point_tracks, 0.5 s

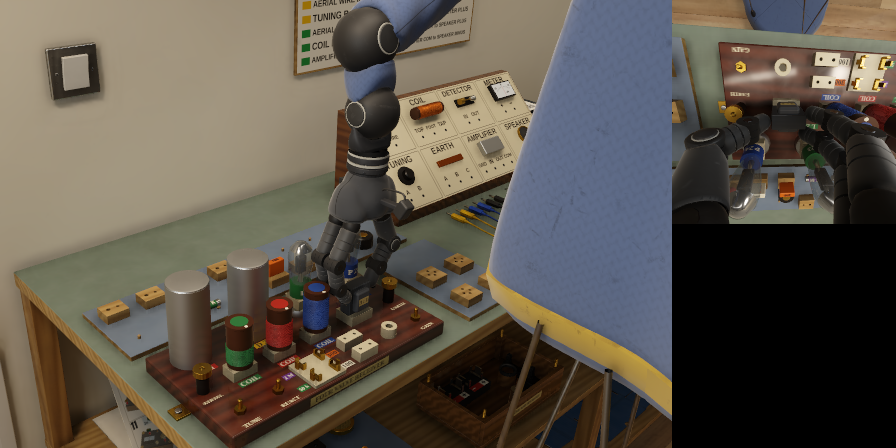R 31 86 1143, -7 92 39, -74 21 -64, 41, tips 0 -29 175, 15 37 178, -15 31 178. Base. Camera 670, 4 -89 -44
0: (362.6, 206.4, 1.097)
1: (370.0, 274.6, 1.163)
2: (340.9, 285.0, 1.124)
3: (0.000, -0.029, 0.175)
4: (0.015, 0.037, 0.178)
5: (-0.015, 0.031, 0.178)
base: (0.000, 0.000, 0.000)

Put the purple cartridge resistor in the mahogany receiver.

0: (357.5, 176.8, 1.080)
1: (366.4, 246.8, 1.149)
2: (335.4, 258.5, 1.104)
3: (0.000, -0.035, 0.176)
4: (0.015, 0.036, 0.178)
5: (-0.015, 0.035, 0.178)
